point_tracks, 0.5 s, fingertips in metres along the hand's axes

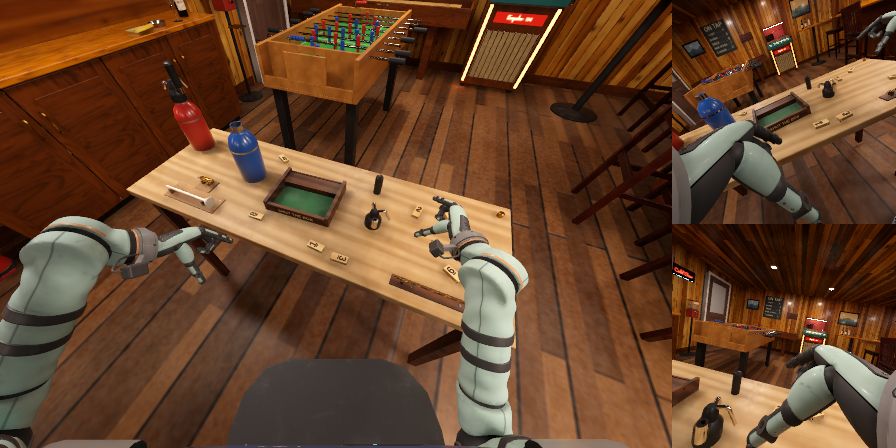R 216 -19 527, -40 -8 91, 50 -85 14, 61, tips 13 -11 103, 13 89 104, 5 37 63. L -257 74 479, 40 64 65, -29 76 -58, 61, tips 13 11 103, 13 -89 104, 5 -37 62. Base. Head 0 46. Camera 581, 0 -60 -80
0: (476.3, 218.1, 0.417)
1: (419.0, 229.8, 0.521)
2: (434.1, 200.7, 0.533)
3 thumb: (0.013, -0.011, 0.103)
4 index: (0.013, 0.089, 0.104)
5 middle: (0.005, 0.037, 0.063)
10: (164.7, 221.1, 0.401)
11: (203.0, 274.5, 0.456)
12: (225.8, 242.3, 0.503)
13 thumb: (0.013, 0.011, 0.103)
14 index: (0.013, -0.089, 0.104)
15 middle: (0.005, -0.037, 0.062)
base: (0.000, 0.000, 0.000)
head: (-0.001, 0.800)

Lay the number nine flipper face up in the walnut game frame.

0: (474.6, 217.4, 0.418)
1: (417.8, 229.3, 0.522)
2: (432.8, 200.3, 0.534)
3 thumb: (0.013, -0.010, 0.103)
4 index: (0.014, 0.089, 0.104)
5 middle: (0.005, 0.036, 0.063)
10: (164.2, 220.9, 0.403)
11: (202.4, 274.0, 0.458)
12: (225.1, 242.1, 0.504)
13 thumb: (0.013, 0.010, 0.103)
14 index: (0.014, -0.089, 0.104)
15 middle: (0.005, -0.037, 0.063)
base: (0.039, 0.081, -0.065)
head: (-0.003, 0.802)
